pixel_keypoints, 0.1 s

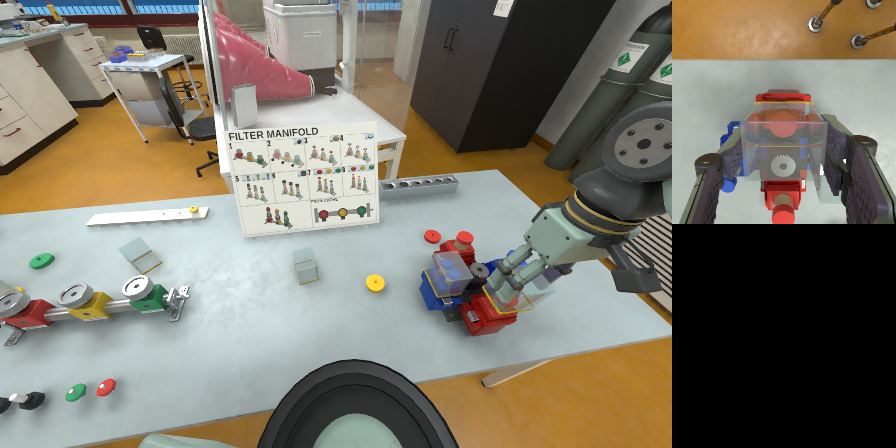R 306 98 392, 0 70 72, -99 10 -10, 64. Base. Head 11 46. Camera 548, 0 -70 -72

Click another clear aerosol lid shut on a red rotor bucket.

R732520516702586511662595514 B500500500
